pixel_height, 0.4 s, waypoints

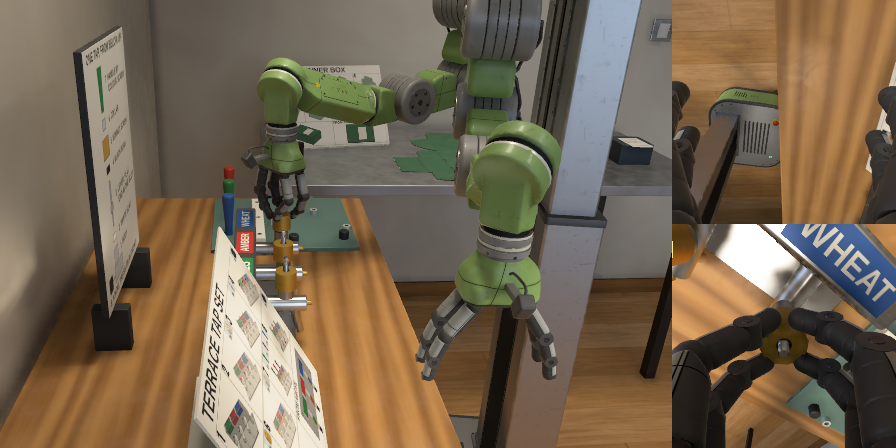R -88 488 1200, 0 100 1, -72 0 70, 4, tips 19 -9 145, 18 11 146, -18 15 146, -18 -16 146. L 203 460 673, 0 100 0, -100 0 -7, 126, tips 18 74 147, 18 -74 147, -18 -74 147, -18 74 147. Base. Camera 648, 2 39 92, 100 -4 0

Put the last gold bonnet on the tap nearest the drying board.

R280212156500500500496t498507497i501482492m501477489r501524487 L485360188 B500500500
